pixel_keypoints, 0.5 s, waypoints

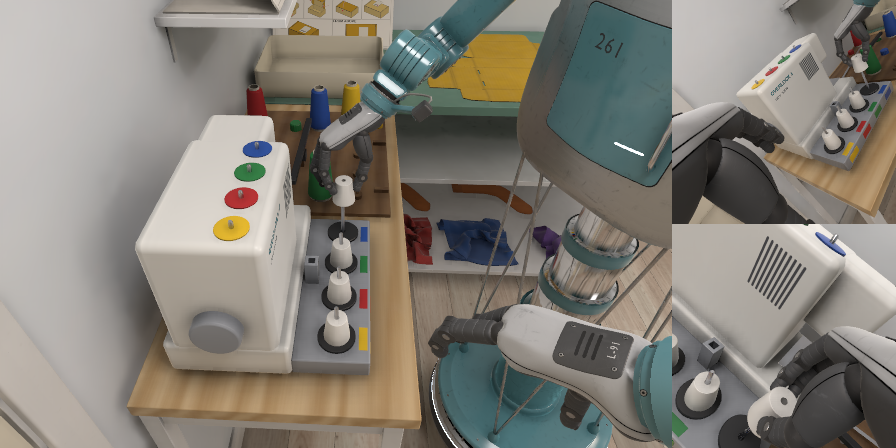R 13 -66 782, 2 85 53, -99 8 -9, 25, tips 15 26 124, 21 65 125, 4 67 125. L 150 133 405, -7 55 83, 82 50 -26, 96, tips 15 12 123, 21 -106 124, 4 -106 125. Base. Camera 624, 0 -75 -66

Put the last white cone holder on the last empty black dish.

R505360523515457520498459522t502519495i499487496m500495498 L738651500 B500500500
